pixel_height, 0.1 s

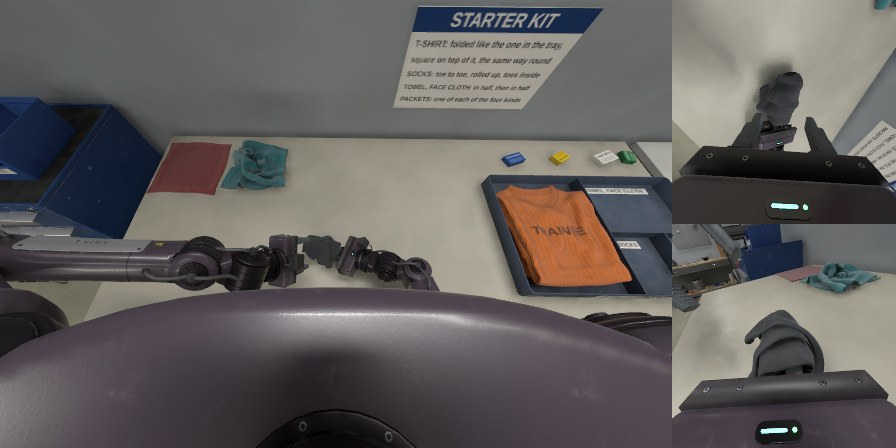R -39 667 252, -89 28 37, 40 6 91, 4. L -84 569 201, 37 81 45, 5 -50 86, 61. Base. Head 0 63. Camera 714, 0 89 45, 100 0 0

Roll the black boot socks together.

R322247047500500500498 L302249148489506506503 B500500500 E500500
